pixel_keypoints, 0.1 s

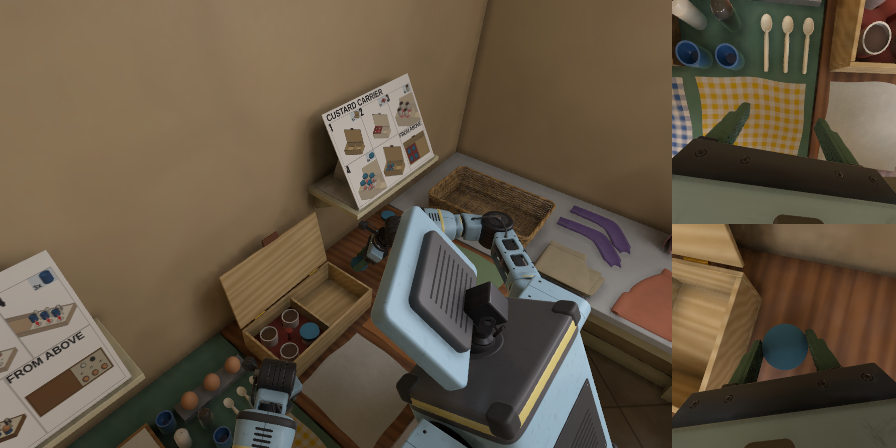R 81 132 1489, -53 55 65, 24 -64 73, 58. L -147 440 1012, -13 63 76, 79 -40 47, 91. Base. Camera 1141, 0 -76 -65

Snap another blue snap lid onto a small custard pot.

R549526481527563484530543479 L440748500 B500500500
